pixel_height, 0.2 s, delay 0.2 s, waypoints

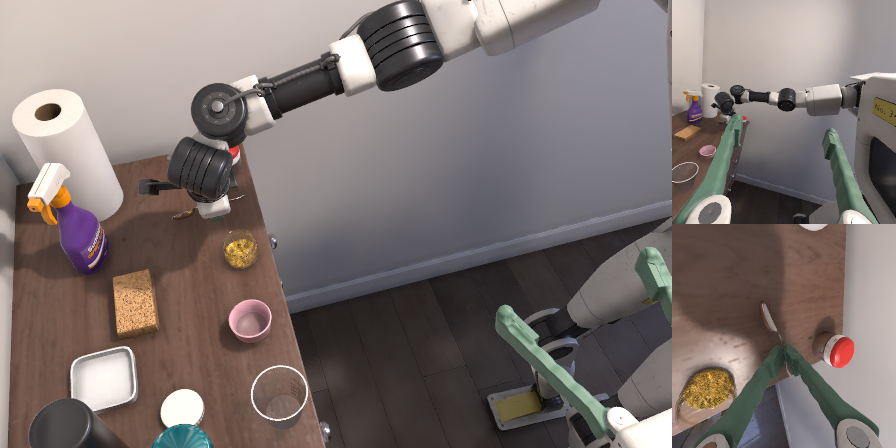R -220 865 691, -10 88 46, -26 -47 84, 1. L 213 464 266, -33 7 94, 93 -15 33, 124. Camera 905, 0 80 60, 100 0 0

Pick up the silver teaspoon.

R215204029499499502499 L578293442500500500500
